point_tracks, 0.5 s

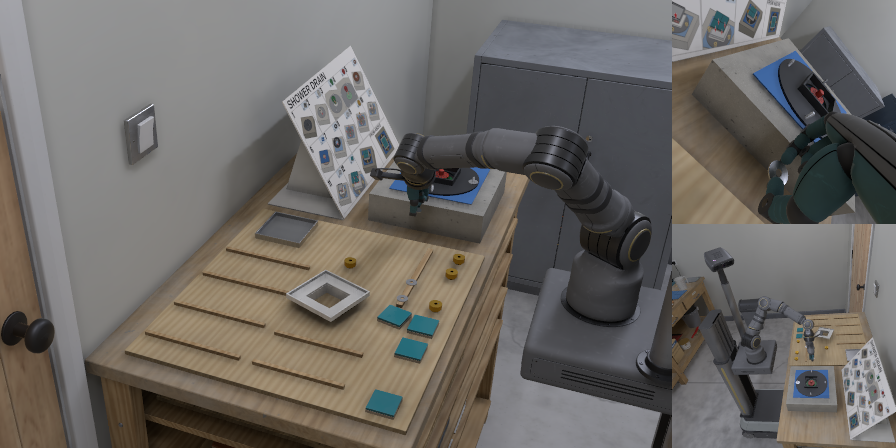R 173 -27 1781, -1 86 51, 36 -48 80, 9, tips 14 24 91, 15 53 91, 5 38 54. Base. Camera 947, 2 -86 -50
0: (419.5, 160.2, 1.720)
1: (414.1, 213.7, 1.769)
2: (418.0, 207.3, 1.793)
3: (0.014, 0.024, 0.091)
4: (0.015, 0.053, 0.091)
5: (0.005, 0.038, 0.054)
base: (0.000, 0.000, 0.000)

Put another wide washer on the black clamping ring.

0: (415.4, 123.7, 1.831)
1: (410.4, 174.3, 1.884)
2: (412.9, 170.6, 1.900)
3: (0.014, 0.027, 0.089)
4: (0.016, 0.049, 0.090)
